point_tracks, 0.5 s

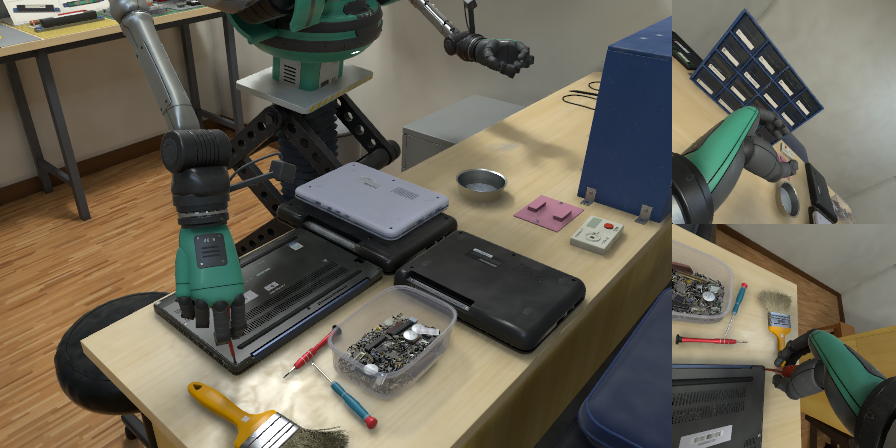R -140 127 763, -11 75 65, 29 65 -70, 10, tips 16 33 124, 25 58 125, 6 56 124, -10 44 56, -22 42 50. L 373 -357 1317, -19 52 -83, -98 -5 20, 42, tips 15 -18 124, 23 -75 126, 6 -75 125, -10 -40 66, -21 -39 60. Base. Camera 584, -2 -86 -51
0: (223.1, 255.6, 0.685)
1: (222.3, 314.8, 0.774)
2: (226.0, 332.9, 0.753)
3: (0.016, 0.033, 0.124)
4: (0.025, 0.058, 0.125)
5: (0.006, 0.056, 0.124)
6: (-0.010, 0.044, 0.056)
7: (-0.022, 0.042, 0.050)
10: (504.2, 43.9, 1.416)
11: (491.6, 59.2, 1.323)
12: (521.0, 59.2, 1.311)
13: (0.015, -0.018, 0.124)
14: (0.023, -0.075, 0.126)
15: (0.006, -0.075, 0.125)
16: (-0.010, -0.040, 0.066)
17: (-0.021, -0.039, 0.060)
base: (0.000, 0.000, 0.000)

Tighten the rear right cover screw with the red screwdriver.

0: (223.9, 254.5, 0.686)
1: (223.6, 316.5, 0.771)
2: (226.2, 328.9, 0.757)
3: (0.017, 0.050, 0.119)
4: (0.023, 0.050, 0.122)
5: (0.006, 0.051, 0.123)
7: (-0.021, 0.042, 0.050)
10: (504.2, 43.9, 1.416)
11: (491.7, 59.2, 1.323)
12: (521.1, 59.3, 1.311)
13: (0.015, -0.018, 0.125)
16: (-0.010, -0.041, 0.066)
